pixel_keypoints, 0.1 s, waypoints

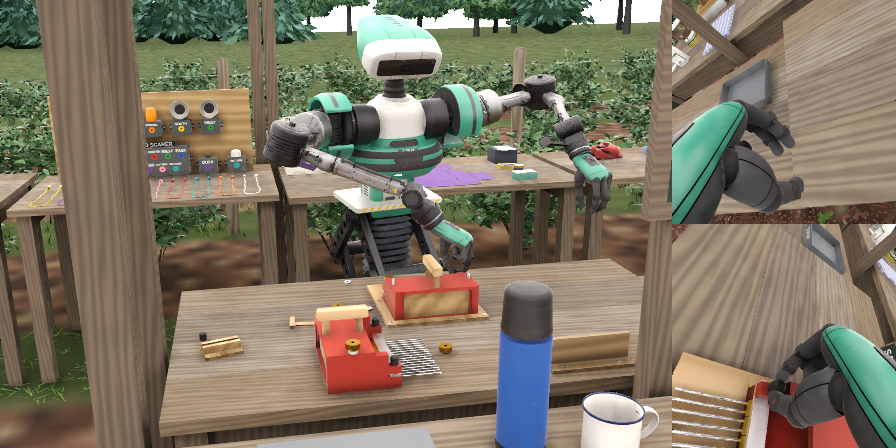R 296 113 1719, 5 96 28, 99 -2 -12, 3, tips 15 35 124, 16 60 125, 7 45 62, -10 43 56, -22 42 51. L 676 -48 1883, 4 96 29, -44 -24 86, 32, tips 15 -23 124, 24 -70 126, 6 -70 125, -10 -40 66, -21 -39 59. Base. Camera 1505, -3 -96 -28

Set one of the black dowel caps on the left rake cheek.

R619500501616570501622570501t501511497i501489497m500500500r500500500l501499501 L753406501742468502758475499t500501500i500499499m500499500r500500500l499500500 B500500500
